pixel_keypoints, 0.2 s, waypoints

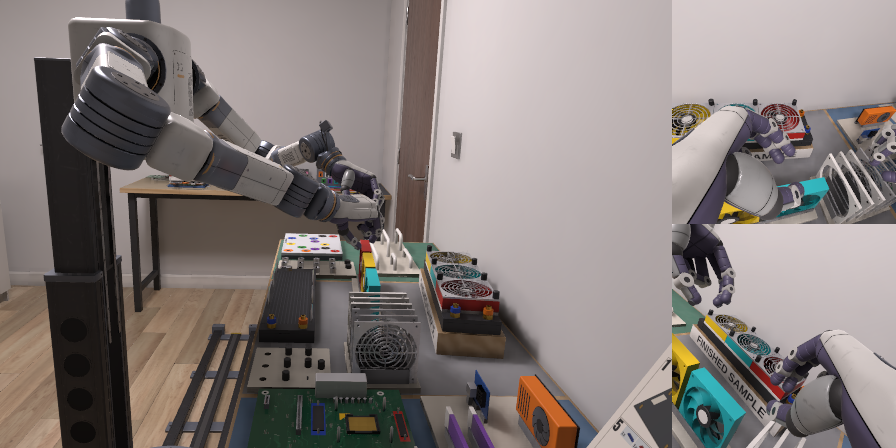R 55 31 1008, 26 76 60, 81 -51 29, 15, tips 15 32 125, 24 61 126, 6 62 125, -10 40 66, -21 39 60. L 60 -38 1156, 2 85 -53, -100 -2 -6, 28, tips 15 -25 124, 24 -68 125, 7 -68 125, -10 -40 66, -21 -39 60. Base. Camera 1299, 3 -97 -22

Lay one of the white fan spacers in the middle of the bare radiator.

R520451505525530500536520503t500500500i500500500m501500500r500500499l500500500 L523413500513474500537474500t500500500m500499500r500500499l500500500 B500500500
